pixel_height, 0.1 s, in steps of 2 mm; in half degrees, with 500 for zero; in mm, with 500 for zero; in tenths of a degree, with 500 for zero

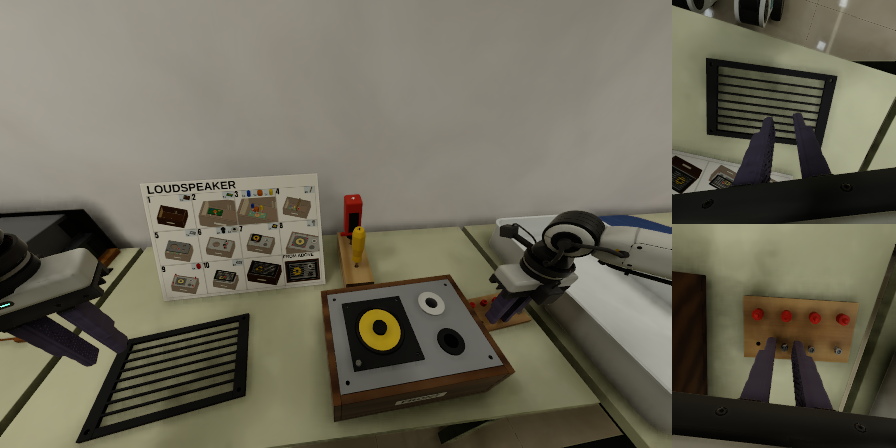R 379 498 268, 0 100 0, 99 0 13, 21. L -349 358 141, 0 100 0, -86 0 -50, 24. Base. Camera 1308, 0 63 77, 100 0 0

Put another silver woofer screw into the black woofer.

R497315405500500500479 B500500500
